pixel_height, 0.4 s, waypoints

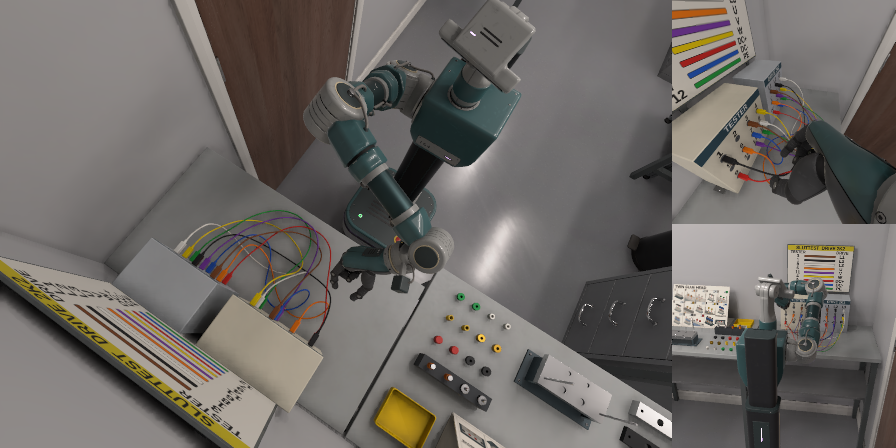R 69 770 86, -27 80 -53, -84 8 54, 18, tips 15 24 124, 15 70 126, 6 43 74, -10 40 66, -22 39 60. Base. Camera 1003, 6 95 29, 100 -6 0

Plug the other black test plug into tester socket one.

R353275246501500499499t500501500i500500500m500500500r500500500l500500500 B500500500
